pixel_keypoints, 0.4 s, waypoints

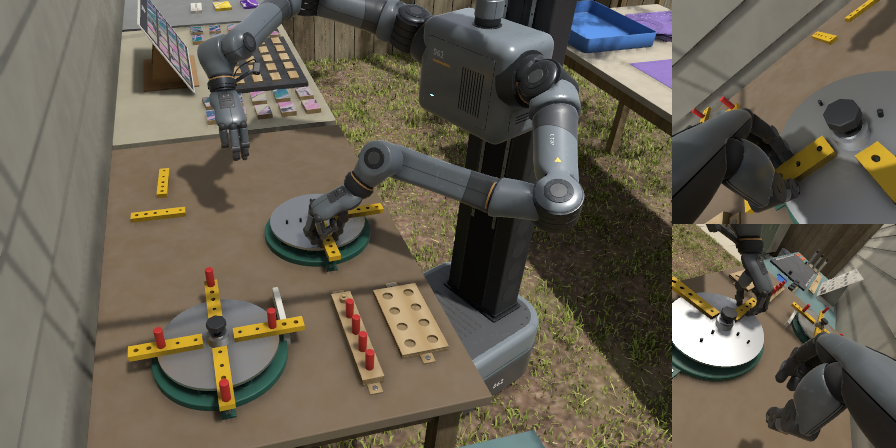R -227 -174 1443, 0 81 58, 27 56 -78, 31, tips 17 23 123, 26 71 125, 6 71 124, -13 40 67. L -21 26 1359, -3 80 60, 97 -13 23, 21, tips 17 -28 124, 25 -65 125, 6 -65 124, -14 -43 56. Base. Camera 871, 0 -81 -58

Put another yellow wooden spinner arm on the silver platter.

R398317500401379501404396497t500500500i500500499m500500500r500501500 L491450501500515501480520500t500502500i500497500m500497500r500500500 B500500500
